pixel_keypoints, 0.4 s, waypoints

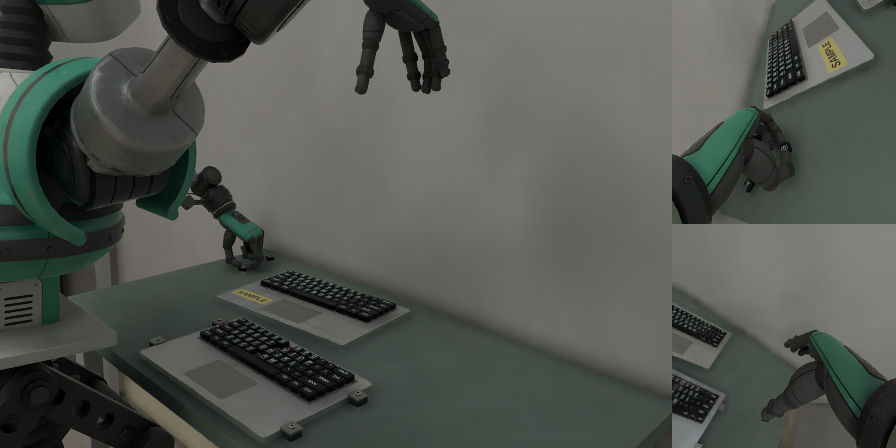R 76 -188 871, -3 96 27, 72 -17 67, 96, tips 15 -12 123, 21 106 124, 4 106 125, -13 107 122, -28 104 102. L -211 106 1490, -1 97 26, -92 -11 37, 4, tips 17 -32 107, 18 -59 108, 7 -43 70, -10 -40 62, -21 -39 57. Base. Camera 500, 2 -96 -26

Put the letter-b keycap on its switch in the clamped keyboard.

R559151500 L408478476406554476412555477t500498499i500504499m500500500r500500500l500499499 B500500500
